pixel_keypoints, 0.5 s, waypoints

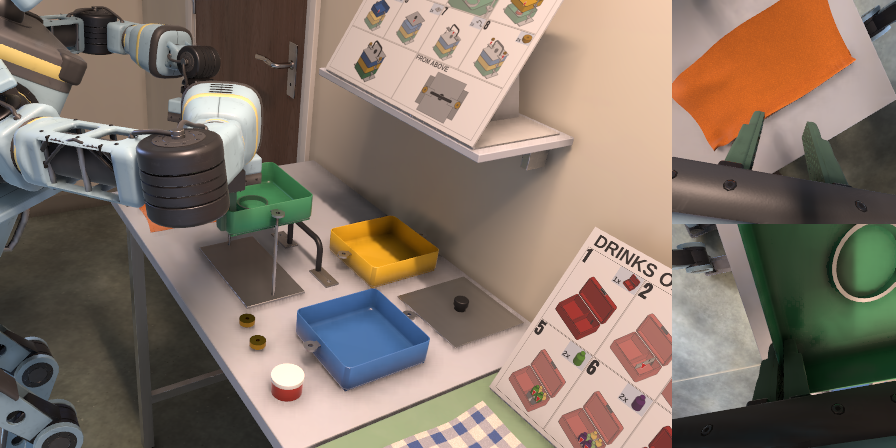R -190 -4 1133, -8 87 48, 84 -19 50, 3. L -324 -155 1493, -13 94 33, -97 -20 17, 40. Base. Camera 711, 9 -87 -48

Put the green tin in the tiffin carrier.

R390423511384517513394515511 L360318500 B500500500
